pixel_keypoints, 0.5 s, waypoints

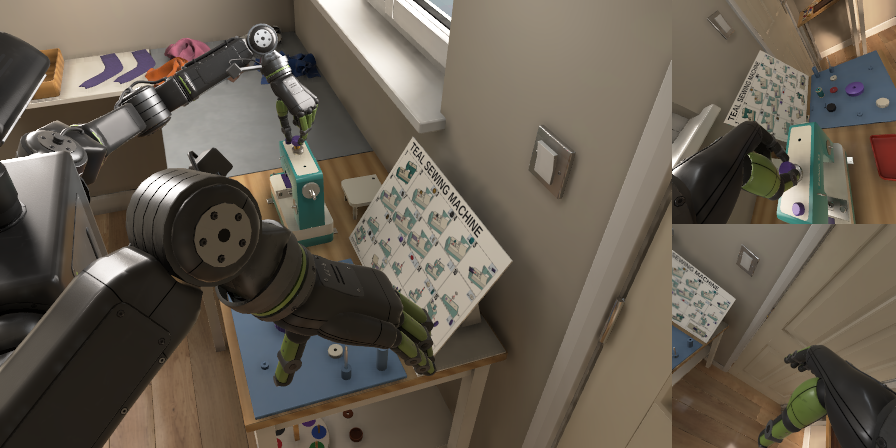R 11 120 508, 1 76 64, 96 -20 22, 96, tips 15 -12 123, 21 106 124, 4 106 125, -13 107 122, -28 104 102. L -91 -197 1297, 1 77 64, -76 -41 51, 6, tips 21 -31 124, 16 -61 124, 7 -44 63, -10 -41 57, -22 -41 51. Base. Camera 930, -1 -77 -64

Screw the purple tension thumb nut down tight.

R512552501 L456299501456369499463373502t490482494i503517494m500499500r500500500l500500500 B500501500
